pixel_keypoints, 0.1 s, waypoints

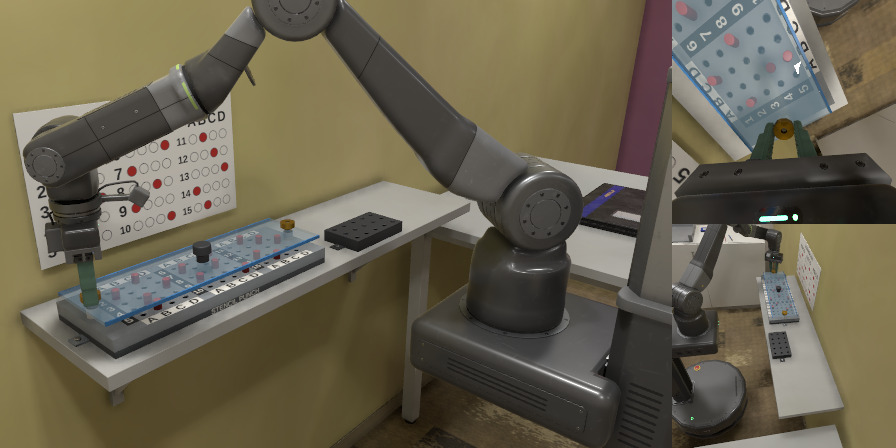R -369 102 909, -1 93 36, 40 33 -85, 27. Base. Camera 498, 1 -93 -36

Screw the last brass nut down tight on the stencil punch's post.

R243489500254588505256612494 B500501500
